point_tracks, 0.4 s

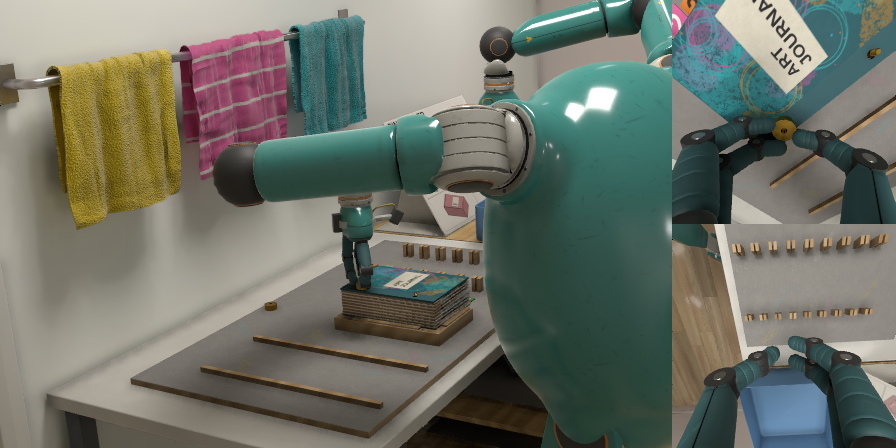R 330 -120 1997, 7 96 25, -84 -8 54, 8, tips 0 -13 145, 12 13 147, -12 12 146. L 43 107 1745, 7 97 25, 19 24 -95, 10, tips 0 17 129, 12 -16 132, -12 -4 128. Base. Camera 655, -7 -96 -26
0: (498.7, 103.1, 1.967)
1: (506.8, 163.3, 1.989)
2: (493.5, 162.5, 2.005)
3: (0.000, -0.013, 0.145)
4: (0.012, 0.013, 0.147)
5: (-0.012, 0.012, 0.146)
10: (355.6, 217.9, 1.715)
11: (361.6, 286.9, 1.731)
12: (357.9, 281.9, 1.760)
13: (0.000, 0.017, 0.129)
14: (0.012, -0.016, 0.132)
15: (-0.012, -0.004, 0.128)
base: (0.000, 0.000, 0.000)

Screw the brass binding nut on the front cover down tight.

0: (498.7, 102.9, 1.966)
1: (506.8, 163.1, 1.989)
2: (493.5, 162.4, 2.005)
3: (0.000, -0.014, 0.145)
4: (0.012, 0.012, 0.147)
5: (-0.012, 0.012, 0.147)
10: (355.5, 218.0, 1.715)
11: (362.2, 287.7, 1.727)
12: (357.5, 281.3, 1.763)
13: (0.000, 0.022, 0.129)
14: (0.012, -0.021, 0.132)
15: (-0.012, -0.009, 0.128)
